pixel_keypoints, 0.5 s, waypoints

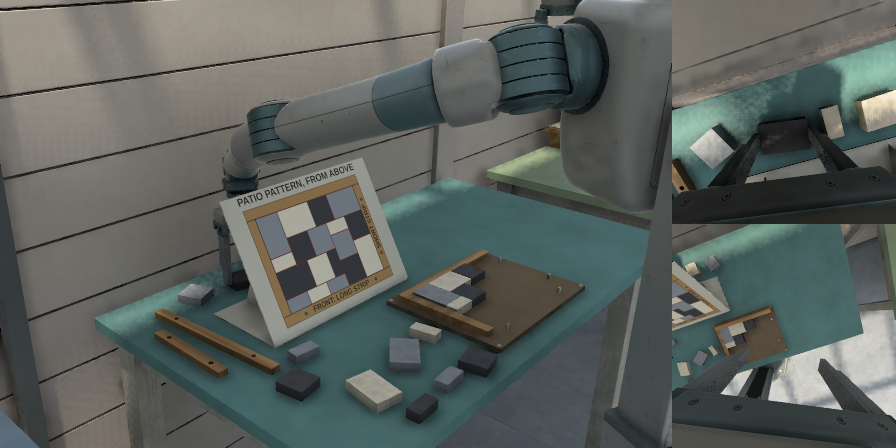R 493 -330 1542, -1 93 37, 94 -12 32, 128. L -208 112 1644, -1 93 37, 78 -23 58, 86. Base. Camera 1628, 1 -93 -38

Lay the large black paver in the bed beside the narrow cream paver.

R733185500 L408385456428457457392470458 B500500500
